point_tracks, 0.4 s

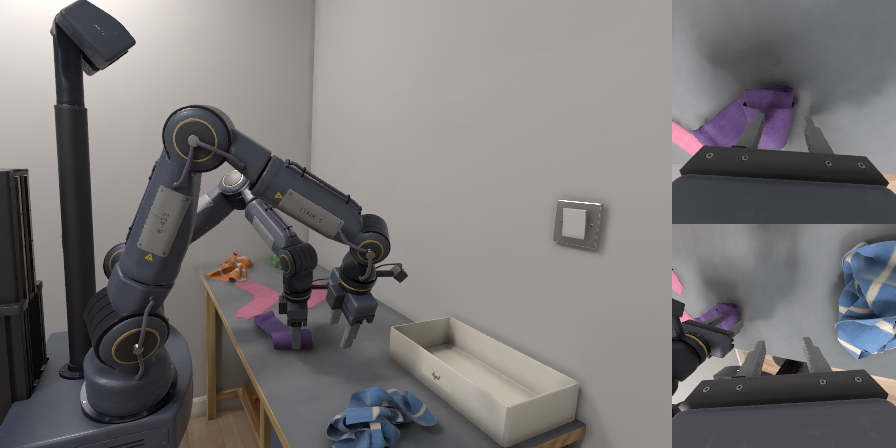R 9 213 772, -22 84 50, 39 54 -74, 53. L -102 285 988, -7 91 41, 9 42 -91, 55. Base. Camera 1231, 4 -99 -14
0: (353.8, 283.7, 0.712)
1: (332.4, 316.0, 0.799)
2: (346.8, 343.3, 0.745)
10: (296.5, 295.4, 0.939)
11: (295.3, 344.5, 0.954)
12: (295.3, 324.8, 1.022)
base: (0.000, 0.000, 0.000)

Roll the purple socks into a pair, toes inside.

10: (295.8, 301.5, 0.947)
11: (294.7, 350.1, 0.963)
12: (294.7, 330.3, 1.030)
